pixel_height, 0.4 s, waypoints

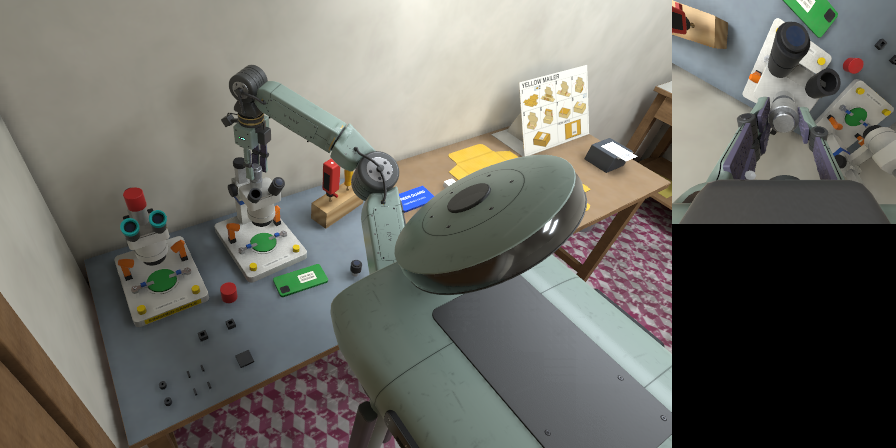R -173 737 969, -1 100 2, -44 1 -90, 34. Base. Camera 1036, 4 69 72, 100 -6 0

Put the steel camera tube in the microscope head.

R254171288500500500466
